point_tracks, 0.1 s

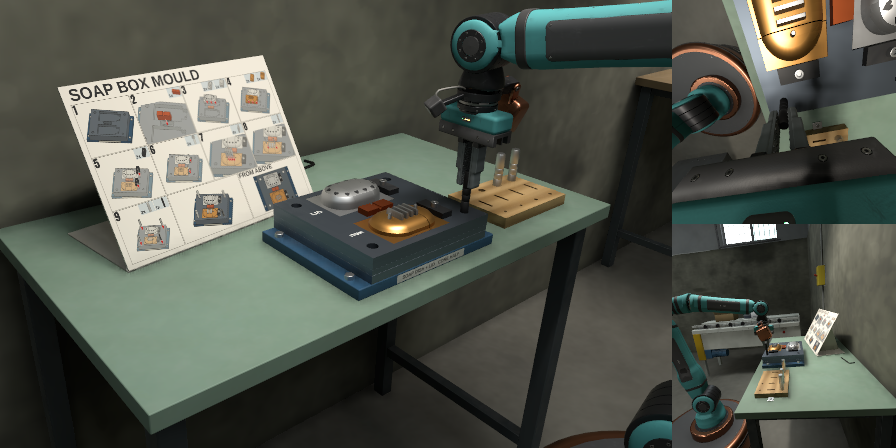R 222 -76 1096, -3 90 43, -65 -34 68, 13. Camera 1332, 3 -91 -42
0: (476.1, 107.7, 1.045)
1: (475.1, 180.8, 1.085)
2: (459.6, 175.0, 1.107)

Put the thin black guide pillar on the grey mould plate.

0: (475.5, 114.0, 1.050)
1: (471.4, 185.4, 1.094)
2: (462.0, 181.8, 1.108)
